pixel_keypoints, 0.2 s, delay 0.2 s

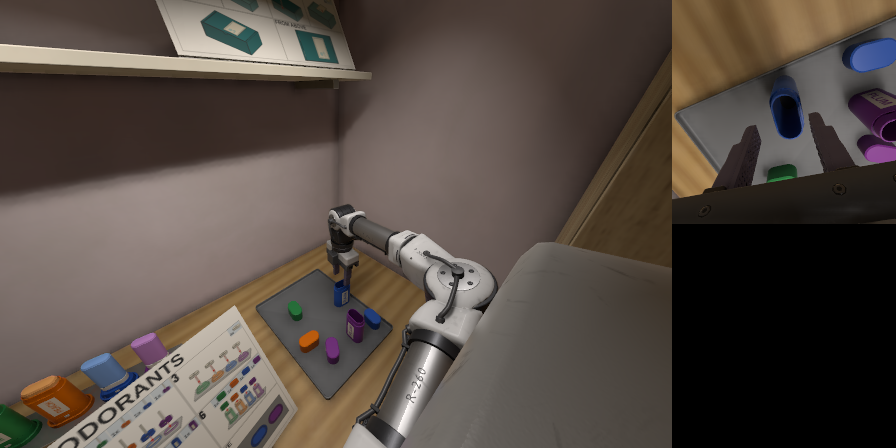R 18 173 745, 0 86 52, 56 43 -71, 50. Base. Head -42 31. Camera 654, 0 -86 -51

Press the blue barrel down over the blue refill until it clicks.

R506548524500579521511598522 B500500500
